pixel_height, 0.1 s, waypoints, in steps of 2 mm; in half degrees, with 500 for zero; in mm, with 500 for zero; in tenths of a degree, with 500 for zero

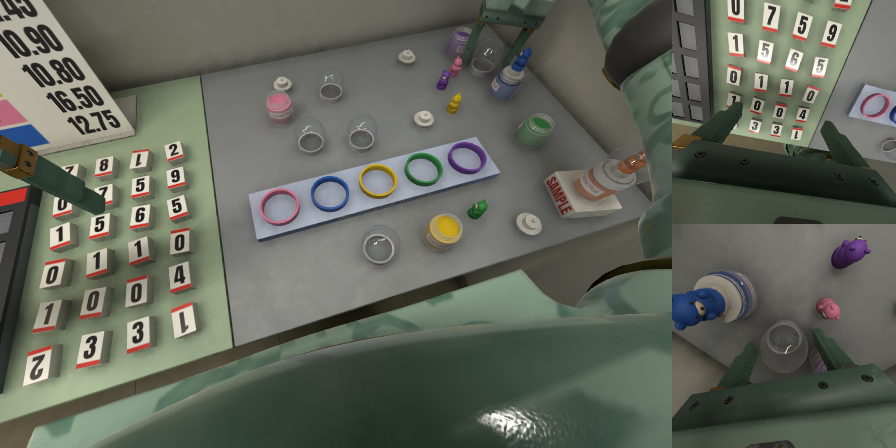R 342 361 570, 0 100 0, -97 0 24, 78. L -315 229 107, 0 100 1, 96 0 29, 110. Base. Camera 1192, 0 92 40, 100 0 0

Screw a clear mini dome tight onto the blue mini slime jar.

R486056416500499500449 L027216481499501500500 B500501500
